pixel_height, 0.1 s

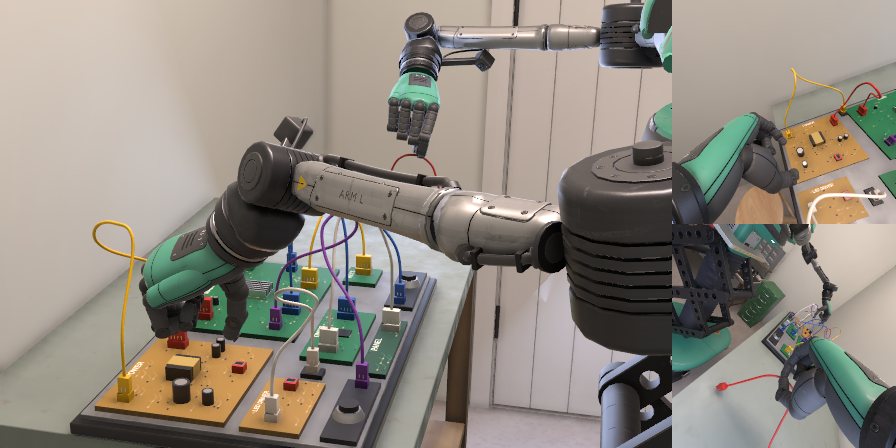R 127 387 1438, -12 96 -25, -5 -26 -97, 0, tips 17 40 108, 19 53 109, 7 44 68, -10 40 61, -21 39 55. L -126 391 848, 5 93 37, 98 1 -18, 26, tips 15 -18 124, 15 -75 126, 6 -44 74, -10 -40 66, -22 -39 60. Base. Camera 514, 0 32 95, 100 0 0

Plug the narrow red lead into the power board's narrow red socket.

R422129171487510504500t501510494i502492495m500500498r500501497l500500498 L200325123500500500499t500500500m499500500r499500500l500500499 B500500500
